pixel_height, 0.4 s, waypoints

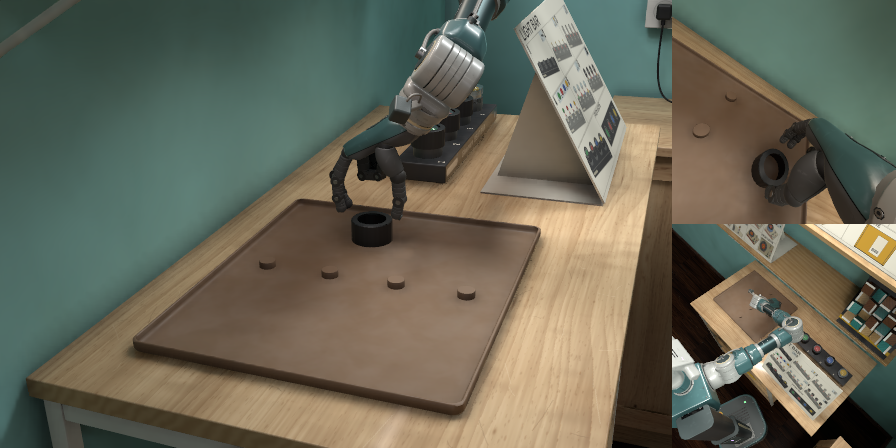R 34 440 1098, -1 100 0, -87 -1 49, 66, tips 15 6 124, 24 88 126, 6 87 126, -10 40 66, -22 39 60. Base. Camera 494, -1 39 92, 100 3 0

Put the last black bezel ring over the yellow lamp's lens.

R370223027500500500501t500500500i500499500m500500500l500500500 B500500500
